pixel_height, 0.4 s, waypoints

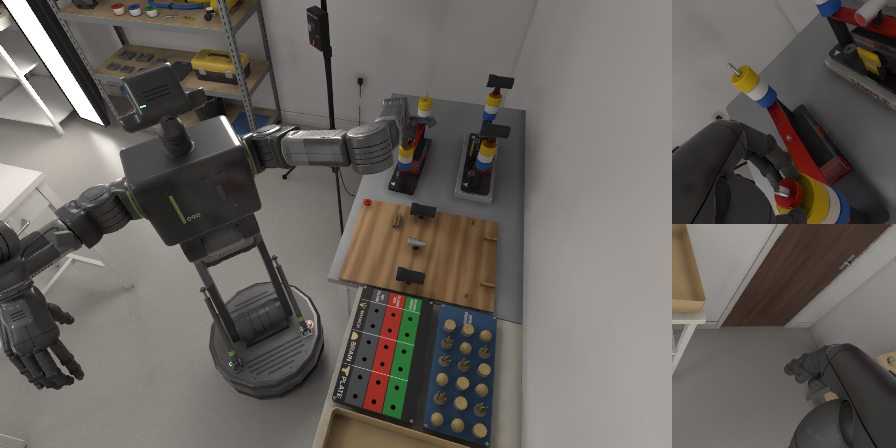R -506 676 263, 0 100 -1, 46 -1 -89, 96, tips 15 -12 123, 21 106 124, 4 106 125, -13 107 122, -28 104 102. L 196 898 1031, 0 100 -1, -44 -1 -90, 24, tips 16 -28 124, 24 -66 125, 6 -67 125, -10 -43 56, -22 -42 51. Base. Camera 1126, -4 79 61, 100 5 0

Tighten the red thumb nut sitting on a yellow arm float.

R071347449 L407142227501460500493t499497501i500504501m500504501r500503510l501503509 B500500500
